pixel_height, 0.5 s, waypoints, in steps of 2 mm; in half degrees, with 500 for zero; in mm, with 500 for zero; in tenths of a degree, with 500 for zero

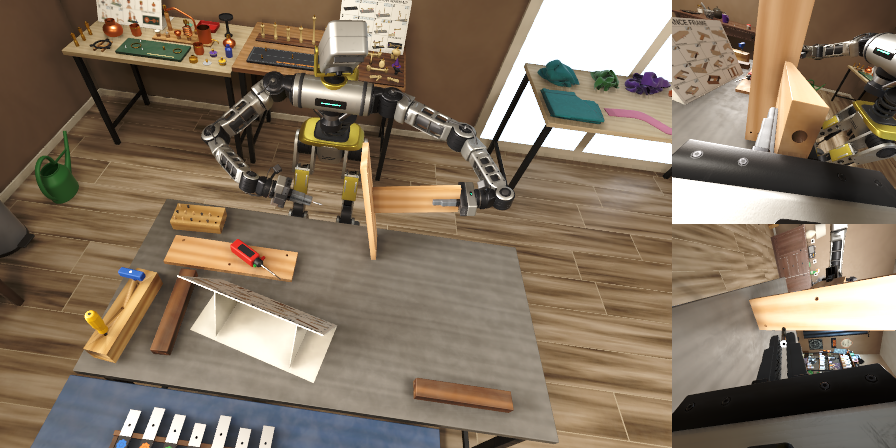R -23 978 883, 96 25 -11, 24 -97 -2, 9. L 399 893 840, -97 21 10, 11 0 99, 18. Base. Camera 1921, 6 78 62, 100 -8 0

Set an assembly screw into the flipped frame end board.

R332199479495500459491 L434199512500501499482 B500500500
